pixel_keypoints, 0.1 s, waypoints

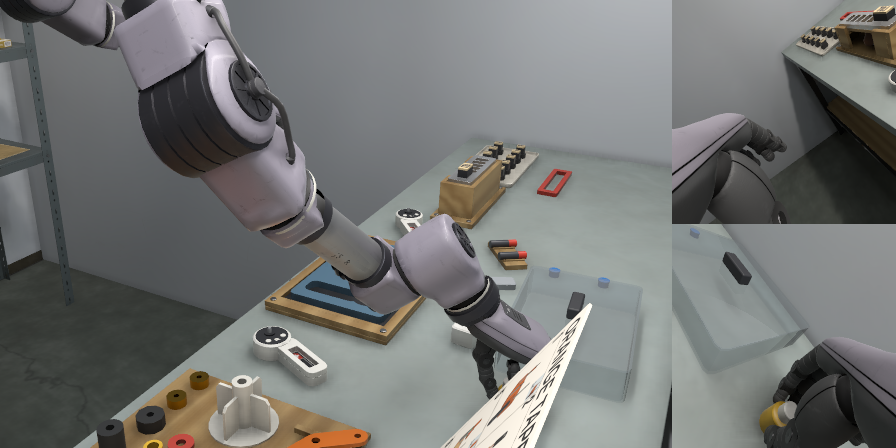R 214 206 886, -2 92 40, 100 0 4, 20, tips 15 30 124, 22 65 125, 5 65 125, -11 40 62, -27 37 57. L -135 -129 1384, -1 92 40, -47 35 -81, 96, tips 15 12 123, 26 -105 124, 5 -106 125, -16 -106 122, -40 -102 103. Base. Camera 569, 1 -92 -40

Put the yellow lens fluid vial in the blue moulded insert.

R674555499653685497672683500t500510497i500496499m500495498r500501496l500500497 L428309500 B500500500
